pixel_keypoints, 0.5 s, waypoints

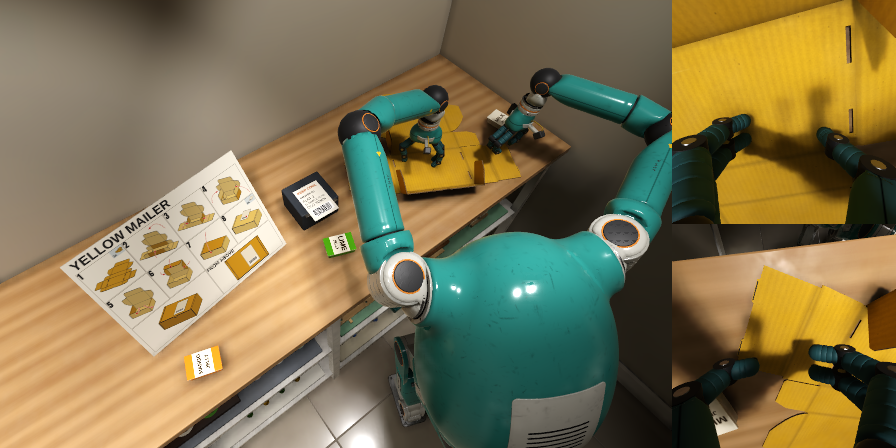R 505 -233 1237, -14 56 82, -84 36 -40, 47, tips 0 -33 129, 12 32 131, -12 32 131. L 258 -200 1255, 1 53 85, -99 -11 8, 72, tips 0 45 146, 12 -44 146, -12 -44 147. Base. Camera 976, 0 -53 -85

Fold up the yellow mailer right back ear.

R690354534679397527658397534t500500501i500500500m500500500 L587367515564405513597410513t500501501i500496501m500496501 B500500500
